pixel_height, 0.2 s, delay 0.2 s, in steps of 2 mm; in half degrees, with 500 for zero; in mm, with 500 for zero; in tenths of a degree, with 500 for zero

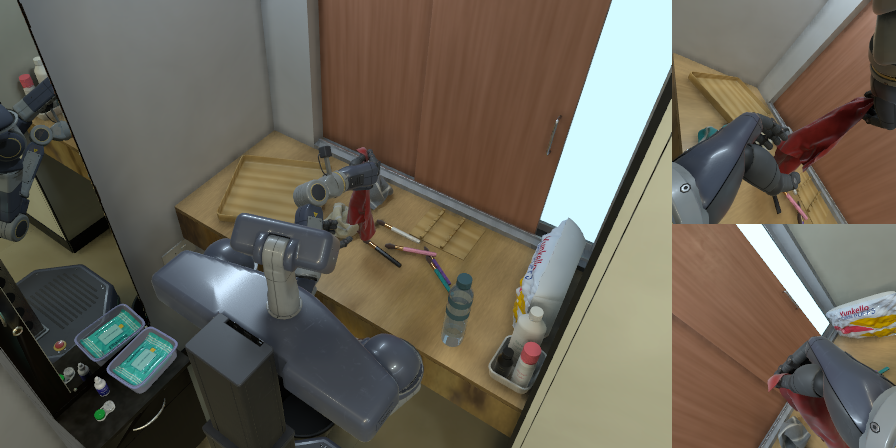R 70 1017 1246, 15 21 97, 99 0 -15, 0, tips 16 43 126, 22 53 126, 5 49 127, -12 47 122, -28 49 110. L -3 1190 1126, 81 16 57, 57 -1 -82, 53, tips 15 -14 124, 21 -82 125, 4 -83 125, -13 -81 122, -27 -82 110. Base. Camera 2235, -1 72 70, 100 1 0

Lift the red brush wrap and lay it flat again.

R367154609t502527488i498484494m500491495r500501500l500501499 L353226522500488500496t500499500i500502500m500503500r500501500l500501500 B500500500
